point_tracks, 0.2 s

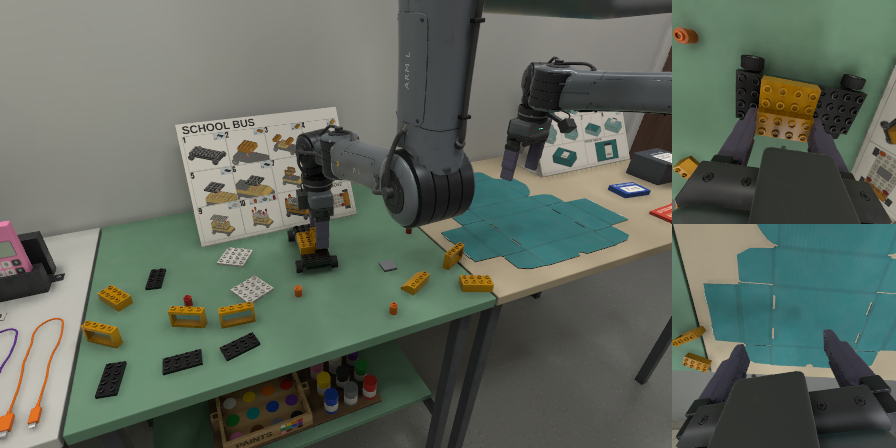R 445 -133 963, 0 86 51, 80 -31 51, 94. L -39 24 915, 0 86 52, -23 -50 83, 62. Base. Camera 1332, 0 -86 -51
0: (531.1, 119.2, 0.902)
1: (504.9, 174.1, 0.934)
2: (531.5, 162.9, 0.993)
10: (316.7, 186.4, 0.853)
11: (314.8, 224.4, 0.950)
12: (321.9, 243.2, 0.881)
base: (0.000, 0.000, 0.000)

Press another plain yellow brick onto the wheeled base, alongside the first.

0: (531.1, 119.1, 0.902)
1: (505.0, 174.0, 0.934)
2: (531.6, 162.8, 0.993)
10: (316.8, 187.9, 0.855)
11: (315.2, 226.7, 0.947)
12: (321.5, 243.3, 0.887)
